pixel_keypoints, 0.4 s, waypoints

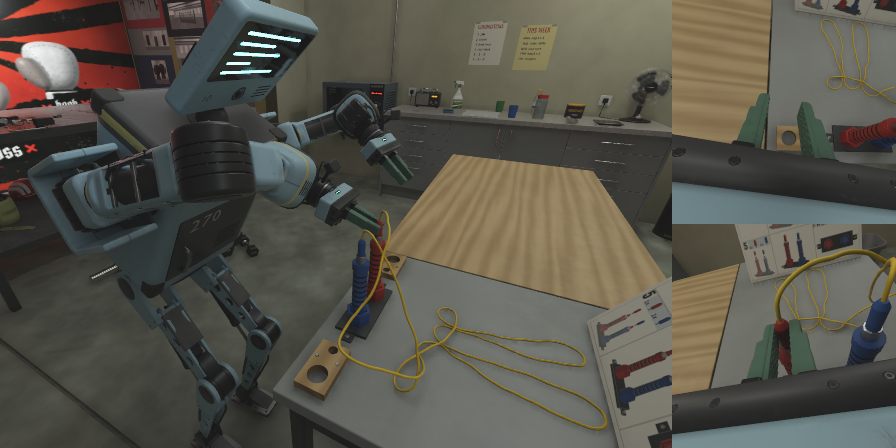R 85 4 677, 83 51 -22, -45 40 -80, 13. L 177 -121 825, 62 78 -9, -58 38 -72, 31. Base. Camera 497, 1 -89 -45

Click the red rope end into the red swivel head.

R492461501543495511534509490 L538377500 B500500500
